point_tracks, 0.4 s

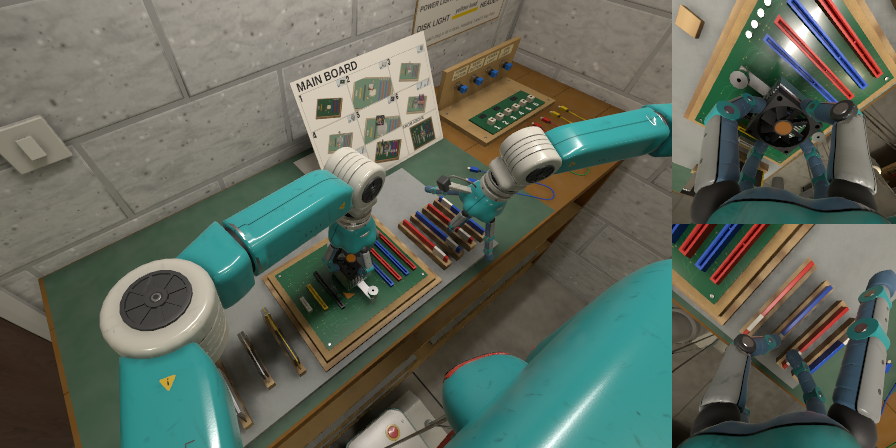R 252 2 705, -24 50 83, 78 -41 48, 13, tips 0 -14 123, 95 0 110, 0 13 123, -90 0 114. L 30 66 649, 2 62 79, 85 -43 31, 52, tips 0 32 123, 33 0 123, 0 -34 123, -33 0 123. Base. Camera 1521, -2 -61 -79
0: (491.1, 190.3, 0.605)
1: (450.5, 227.2, 0.697)
2: (460.0, 220.7, 0.713)
3: (0.000, -0.014, 0.123)
4: (0.095, 0.000, 0.110)
5: (0.000, 0.013, 0.123)
6: (-0.090, 0.000, 0.114)
10: (351.6, 217.9, 0.555)
11: (365.9, 248.7, 0.660)
12: (334.5, 265.9, 0.638)
13: (0.000, 0.032, 0.123)
14: (0.033, 0.000, 0.123)
15: (0.000, -0.034, 0.123)
16: (-0.033, 0.000, 0.123)
base: (0.000, 0.000, 0.000)

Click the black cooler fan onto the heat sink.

0: (491.1, 190.4, 0.605)
1: (450.5, 227.2, 0.697)
2: (460.0, 220.6, 0.713)
3: (0.000, -0.013, 0.123)
4: (0.097, 0.000, 0.108)
6: (-0.095, 0.000, 0.110)
10: (351.7, 220.7, 0.560)
11: (362.7, 252.4, 0.664)
12: (338.0, 266.1, 0.646)
13: (0.000, 0.003, 0.108)
14: (-0.007, 0.000, 0.100)
15: (0.000, 0.007, 0.100)
16: (0.007, 0.000, 0.100)
